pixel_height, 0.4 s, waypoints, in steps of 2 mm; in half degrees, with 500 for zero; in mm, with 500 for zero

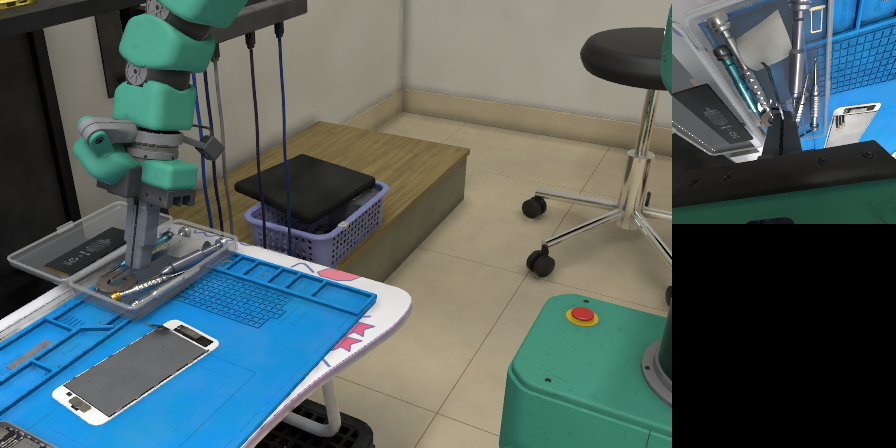R -238 422 729, -17 95 -26, 85 1 -53, 2. Camera 879, -1 46 89, 100 1 0

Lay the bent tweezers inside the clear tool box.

R139263224500500500502
